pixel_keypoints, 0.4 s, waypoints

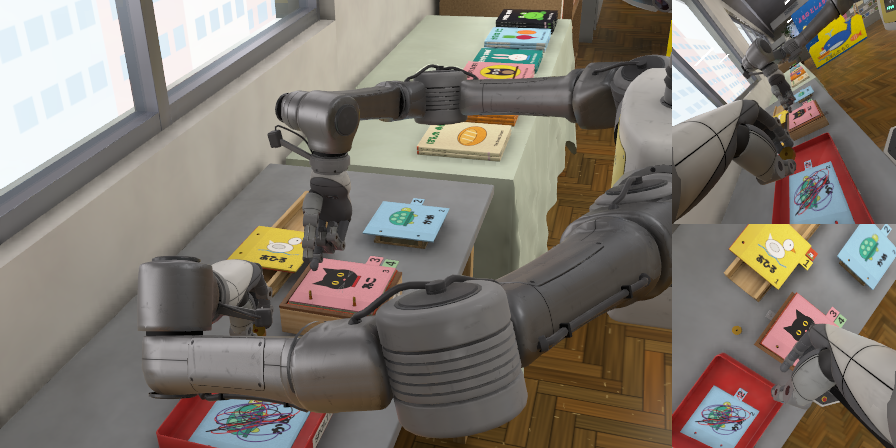R -40 56 1294, -22 94 -28, 26 33 91, 13, tips 15 30 134, 16 71 135, 7 47 80, -11 44 71. L -105 137 1037, 15 69 70, -14 72 -68, 17, tips 16 -33 134, 25 -65 135, 7 -65 134, -11 -47 60. Base. Camera 816, -5 -88 -47

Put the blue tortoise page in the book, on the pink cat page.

R534401598517481594521492588t501500500i499499500m500500500r500500499 L397565500418664505421645495t493486496i498507498m500506498r500501500 B500500500
